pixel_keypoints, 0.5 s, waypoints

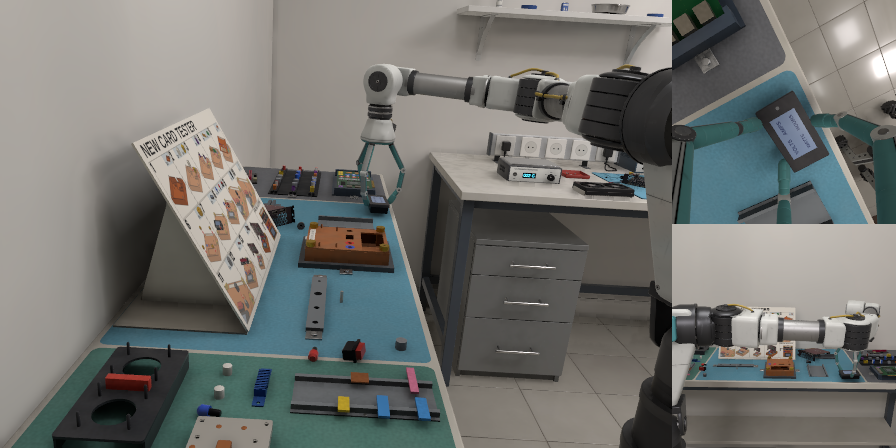R 94 -64 1402, -6 95 31, 52 29 -80, 61, tips 0 -35 199, 36 21 200, -30 17 199. Base. Camera 398, 6 -95 -31

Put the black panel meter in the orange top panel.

R539385497529451494544461502t500500501i494497499m500501500
